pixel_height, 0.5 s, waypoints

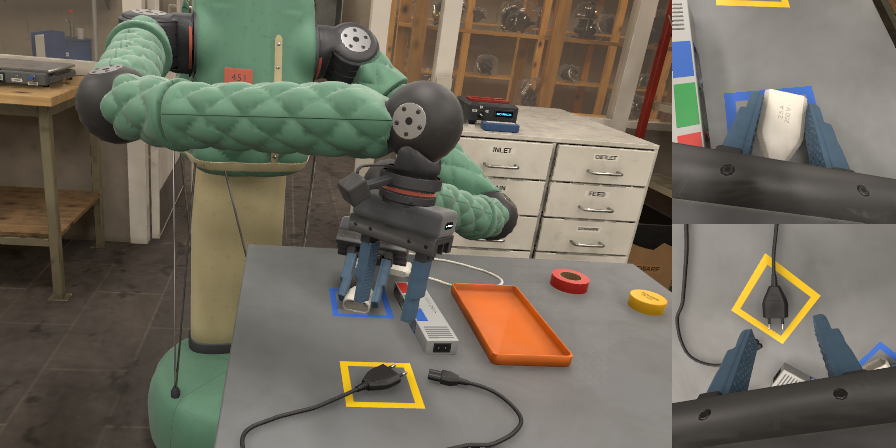R 85 309 611, -9 99 -12, -80 0 60, 54. L 70 391 786, -21 62 -76, -97 0 26, 39. Camera 410, 3 34 94, 100 -9 0

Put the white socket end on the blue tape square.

R385300101 L359293021500500500519
